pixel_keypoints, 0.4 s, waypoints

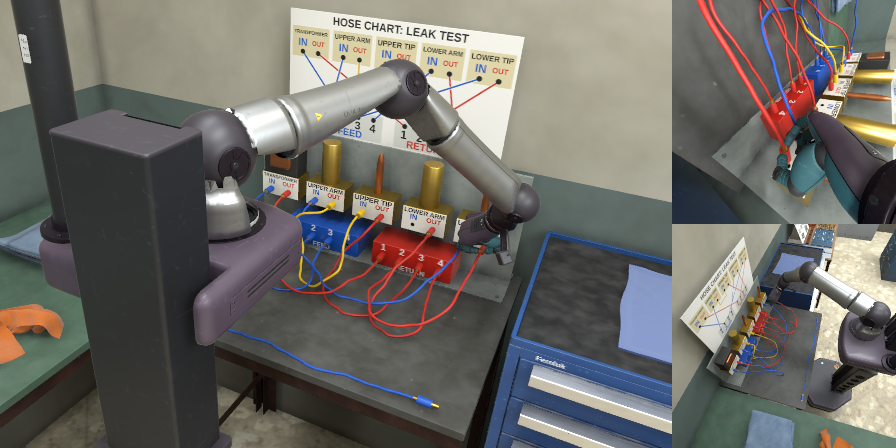R 338 64 1353, 41 44 80, -89 0 46, 4, tips 18 33 106, 18 59 108, 7 45 62, -10 43 56, -22 42 51. Base. Camera 802, 5 -88 -47

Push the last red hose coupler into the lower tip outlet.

R633509504649542505641542503t501508496i502490496m500500500r500500500l501499500 B500500500
